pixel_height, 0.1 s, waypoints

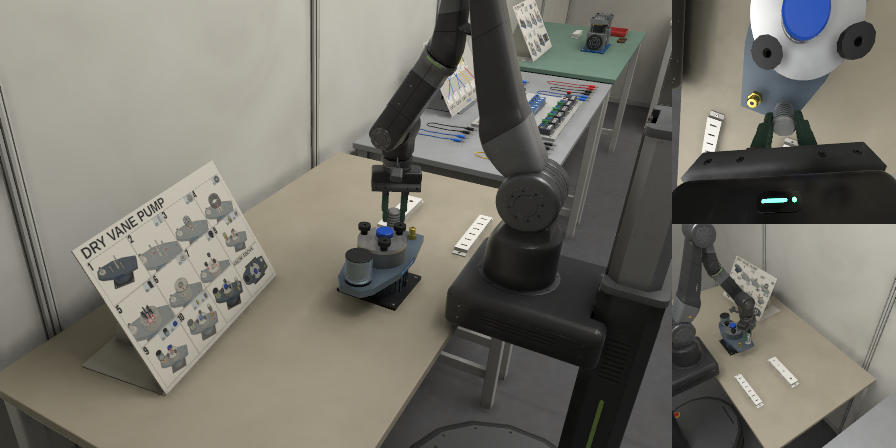R 145 676 1271, 0 100 0, -100 0 2, 29. Base. Camera 799, 1 48 88, 100 -1 0

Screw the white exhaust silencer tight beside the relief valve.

R393215123500602500490 B500500500
